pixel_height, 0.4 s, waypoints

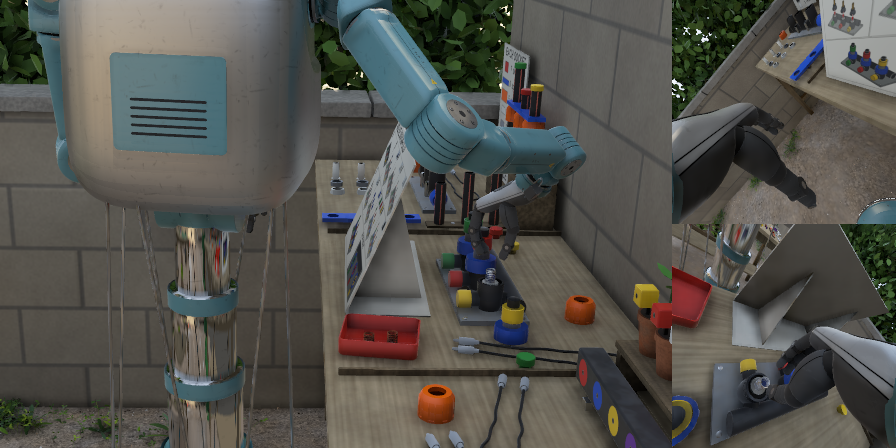R 295 548 1570, 0 100 0, -76 0 65, 29, tips 15 25 124, 21 69 125, 4 69 126. L -152 576 1810, 0 100 0, -13 0 -99, 96, tips 15 12 123, 21 -106 124, 4 -106 125. Base. Camera 670, 1 31 95, 100 -2 0

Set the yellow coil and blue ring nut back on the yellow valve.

R495251122500494500509t500493500i500507500m500507500 L254217094 B500500500
